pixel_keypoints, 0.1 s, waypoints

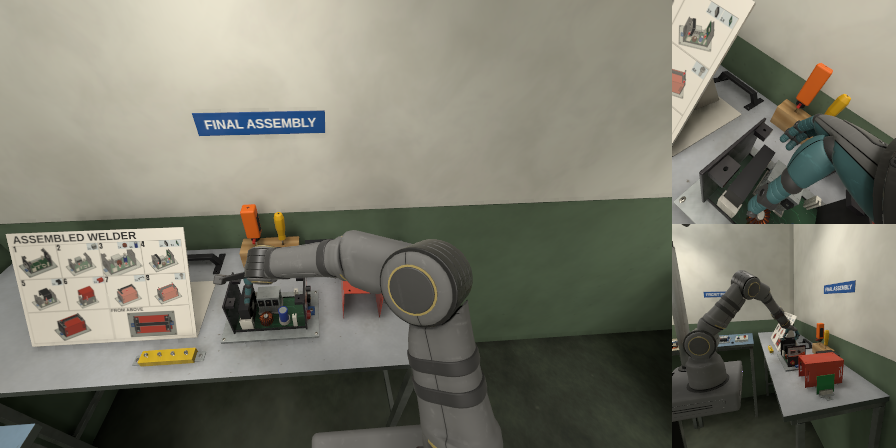R -222 154 708, -30 77 56, -15 -62 77, 72, tips 13 -12 103, 18 74 105, 3 72 105. Base. Camera 714, 0 -77 -64

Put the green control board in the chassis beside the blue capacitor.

R431514481430588491426555474t500500500i500485500m500485500 B500500500
